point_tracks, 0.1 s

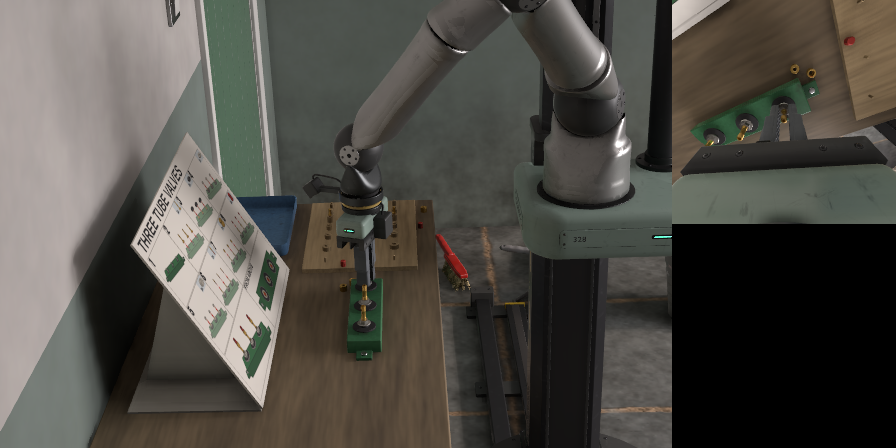R 49 83 1820, 6 90 42, 38 -41 82, 11. Base. Camera 893, -6 -90 -42
0: (361.0, 207.2, 1.769)
1: (361.4, 278.7, 1.808)
2: (368.4, 270.0, 1.833)
base: (0.000, 0.000, 0.000)

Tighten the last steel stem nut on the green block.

0: (361.0, 207.5, 1.771)
1: (358.1, 277.6, 1.814)
2: (370.8, 271.8, 1.829)
